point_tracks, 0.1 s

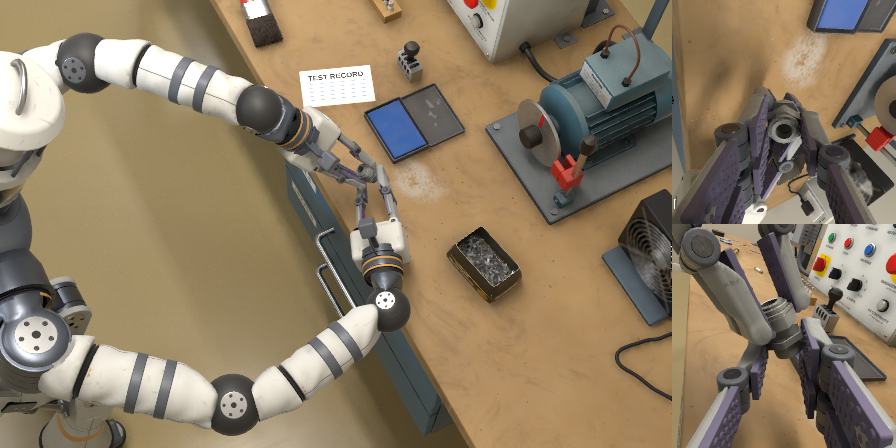R 59 -66 1723, -8 -85 52, 95 -22 -21, 23. L 35 -89 1698, 64 33 70, 60 -78 -19, 23. Camera 1601, 1 -43 -90
0: (379.2, 245.8, 1.660)
1: (359.0, 185.1, 1.728)
2: (384.2, 179.0, 1.719)
10: (307.8, 138.2, 1.614)
11: (365.4, 156.6, 1.694)
12: (349.1, 177.7, 1.702)

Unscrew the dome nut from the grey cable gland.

0: (379.1, 245.8, 1.660)
1: (365.7, 183.5, 1.725)
2: (377.6, 180.7, 1.721)
10: (307.6, 138.9, 1.614)
11: (366.3, 152.6, 1.695)
12: (348.3, 182.1, 1.700)
